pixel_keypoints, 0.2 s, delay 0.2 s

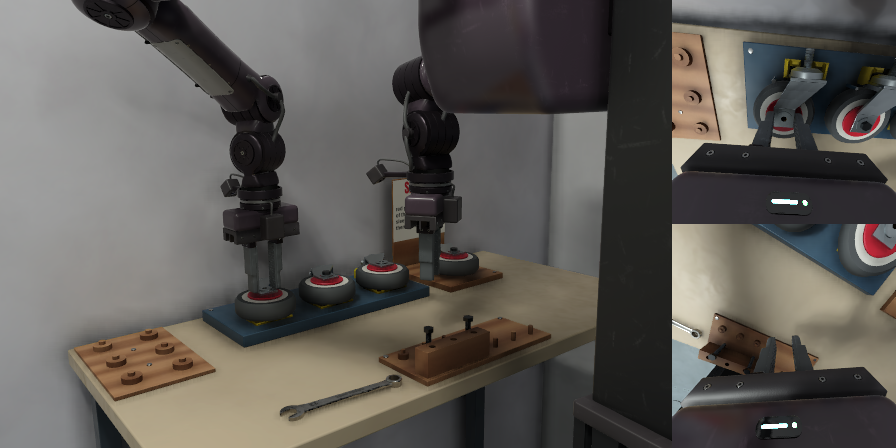R 144 70 957, 3 98 20, 39 -19 90, 22. L -114 92 995, 3 98 20, 81 -13 57, 27. Base. Camera 1202, -3 -98 -20

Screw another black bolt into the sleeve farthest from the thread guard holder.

R624470402628603401619590409 L424475500444581503412590498 B500500500
